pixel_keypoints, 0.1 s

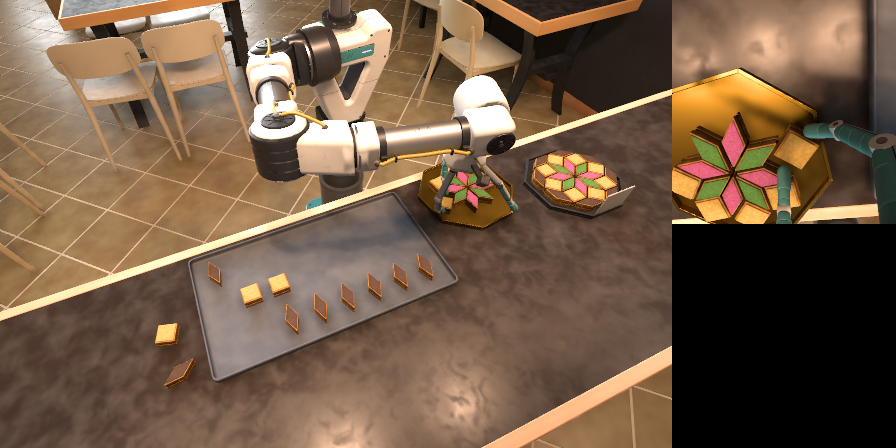R 276 -53 935, 7 55 83, -96 -20 21, 121, tips 0 -138 177, 27 15 200, -27 16 200. Base. Camera 721, -4 -64 -77

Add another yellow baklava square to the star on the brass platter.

R623418495645470501583453502t500501500i499500501m500500500 B500500500
